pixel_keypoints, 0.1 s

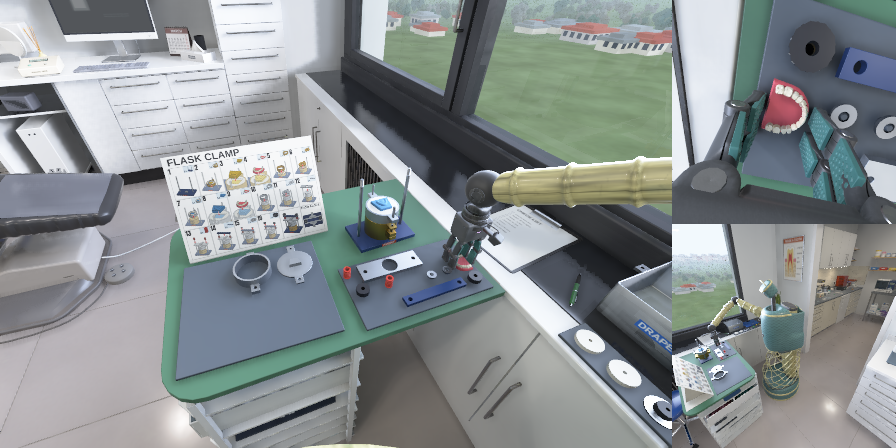R 350 93 865, 0 76 65, -95 20 -24, 50. Base. Head -5 40. Camera 656, 0 -76 -64

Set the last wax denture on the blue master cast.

R633500501629544499612550502 B500500500 E499500
